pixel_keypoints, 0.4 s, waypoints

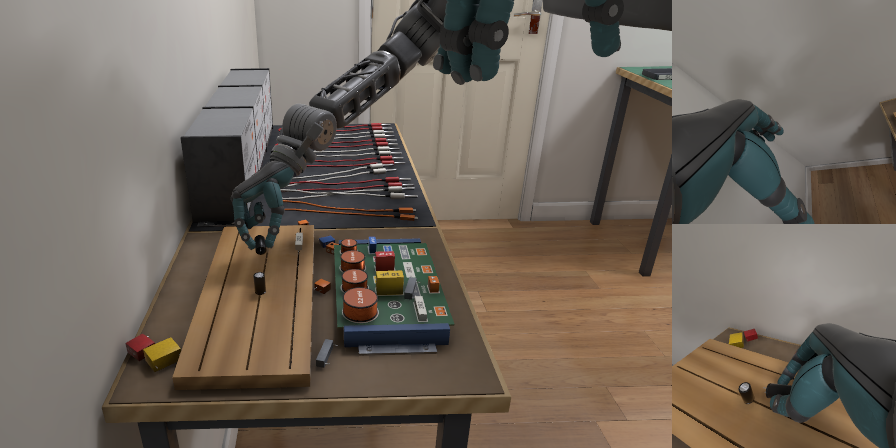R -126 28 902, 11 98 -15, -98 9 -16, 5, tips 15 32 124, 16 60 125, 7 45 63, -10 43 55. L 119 -107 326, 1 89 45, 90 -21 38, 96, tips 15 12 123, 21 -106 124, 4 -106 125, -13 -107 122. Base. Camera 514, -1 -89 -45

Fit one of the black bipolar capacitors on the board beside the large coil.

R461427383470538447457540447t501511497i501490497m500500501r500499501 L734058500 B500500500
